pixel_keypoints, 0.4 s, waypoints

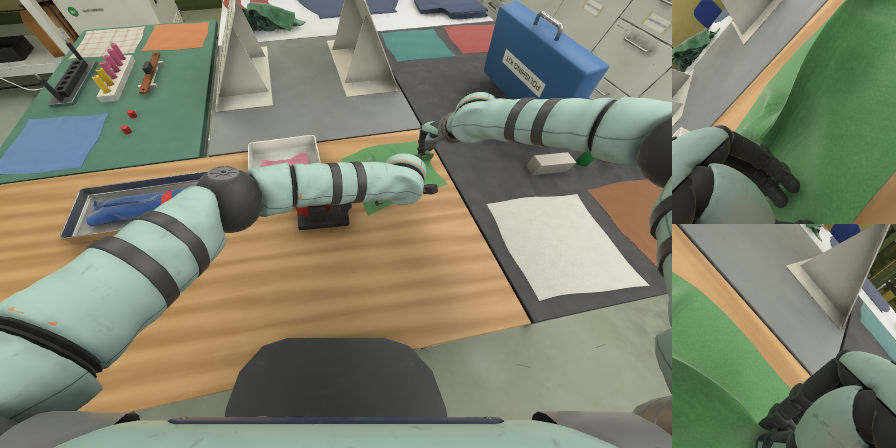R 238 -198 690, 0 50 86, -22 -84 49, 0, tips 13 31 105, 18 40 105, 5 40 105. L 102 -70 647, 0 52 85, 28 82 -50, 22, tips 13 -23 104, 18 -57 105, 4 -56 105. Base. Head 0 52. Camera 1351, 0 -52 -86

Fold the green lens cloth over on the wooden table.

R600334502586395502583388502t503524489i498485493m499493496 L554417489549478487540456493t500501500i500501500m500500500 B500500500
